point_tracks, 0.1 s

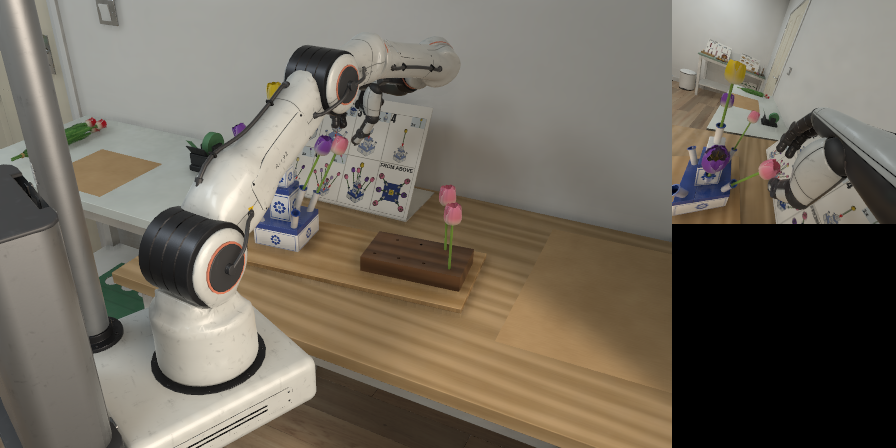R 30 -227 1597, -35 76 55, -54 -64 54, 48, tips 21 32 176, 33 101 178, 9 102 178, -14 57 94, -30 56 84. Base. Camera 850, -2 -87 -49
0: (366.5, 84.1, 1.532)
1: (355.6, 136.2, 1.579)
2: (339.8, 120.0, 1.616)
3: (0.021, 0.032, 0.176)
4: (0.033, 0.101, 0.178)
5: (0.009, 0.102, 0.178)
6: (-0.014, 0.057, 0.094)
7: (-0.030, 0.056, 0.084)
base: (0.000, 0.000, 0.000)

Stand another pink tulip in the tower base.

0: (376.6, 83.7, 1.504)
1: (369.4, 137.3, 1.554)
2: (351.8, 120.5, 1.594)
3: (0.021, 0.030, 0.177)
4: (0.033, 0.103, 0.178)
5: (0.009, 0.103, 0.178)
7: (-0.031, 0.056, 0.084)
